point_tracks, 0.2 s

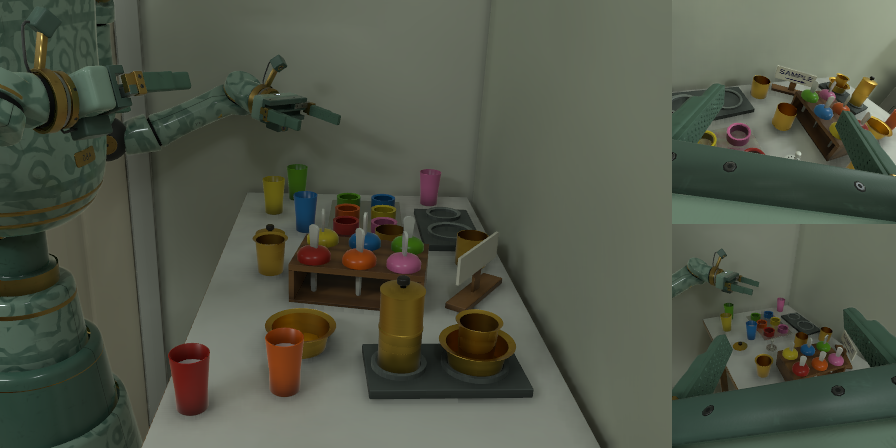R -233 -163 863, 58 -21 79, 79 -13 -61, 110. L -40 -199 1343, 77 36 -53, -62 20 -76, 110. Base. Camera 1326, 2 -94 -35
0: (62.4, 98.8, 0.768)
1: (116.8, 104.6, 0.902)
2: (181.7, 79.0, 0.823)
10: (269.9, 103.6, 1.406)
11: (292.1, 123.2, 1.293)
12: (335.1, 117.6, 1.392)
base: (0.000, 0.000, 0.000)

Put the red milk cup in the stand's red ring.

0: (62.8, 101.0, 0.765)
1: (117.2, 106.1, 0.899)
2: (182.5, 80.9, 0.820)
10: (270.6, 103.8, 1.403)
11: (292.9, 123.8, 1.290)
12: (335.9, 118.0, 1.389)
base: (0.021, -0.026, -0.053)
